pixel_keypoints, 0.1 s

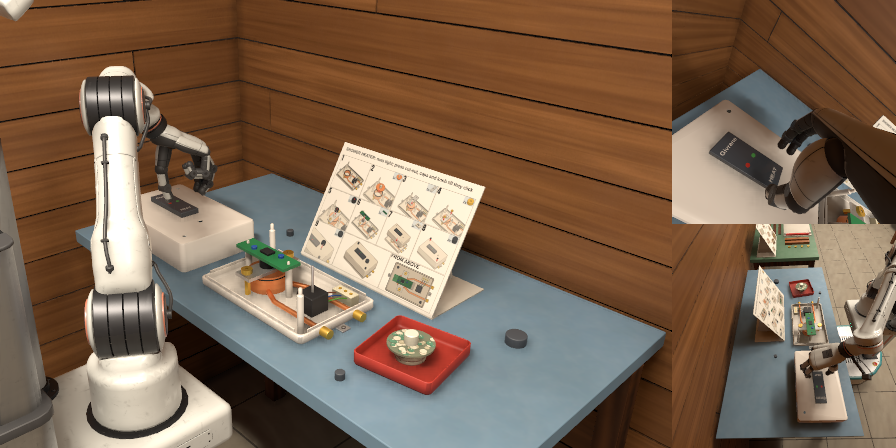R -385 -85 1771, -1 92 39, 72 -27 64, 68, tips 21 22 177, 34 111 178, 9 111 178, -14 57 94, -31 56 84. Base. Camera 787, 2 -91 -41

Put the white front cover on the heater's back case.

R341384511329458510360445512t500499500i500500500m500500500r500500500l501500500 B500500500
